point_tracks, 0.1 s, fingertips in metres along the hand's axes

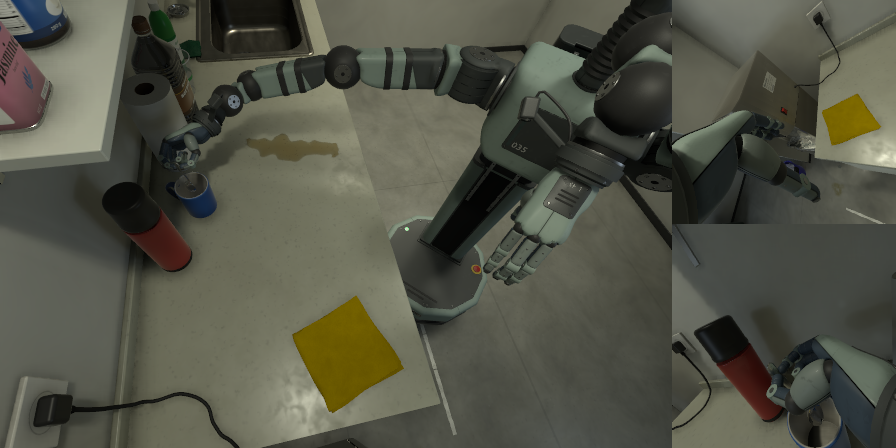R -340 -113 703, 4 98 -20, -100 2 -9, 0, tips 15 28 91, 16 44 91, 5 37 57, -8 35 51. L 230 23 445, -7 49 87, 55 -71 44, 81, tips 13 10 103, 18 -89 104, 3 -89 105, -11 -90 102. Camera 755, 7 -49 -87
0: (179.6, 119.0, 0.727)
1: (181.2, 170.1, 0.703)
2: (171.5, 170.2, 0.702)
3 thumb: (0.015, 0.028, 0.091)
4 index: (0.016, 0.044, 0.091)
5 middle: (0.005, 0.037, 0.057)
6 ring: (-0.008, 0.035, 0.051)
10: (564.4, 188.9, 0.340)
11: (516.0, 214.2, 0.467)
12: (492.0, 268.8, 0.422)
13 thumb: (0.013, 0.010, 0.103)
14 index: (0.018, -0.089, 0.104)
15 middle: (0.003, -0.089, 0.105)
16 ring: (-0.011, -0.090, 0.102)

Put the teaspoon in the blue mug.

0: (184.0, 128.7, 0.752)
1: (185.7, 178.4, 0.729)
2: (176.3, 178.5, 0.727)
3 thumb: (0.016, 0.032, 0.088)
4 index: (0.017, 0.042, 0.091)
10: (565.1, 188.8, 0.340)
11: (516.3, 214.2, 0.467)
12: (492.4, 268.7, 0.422)
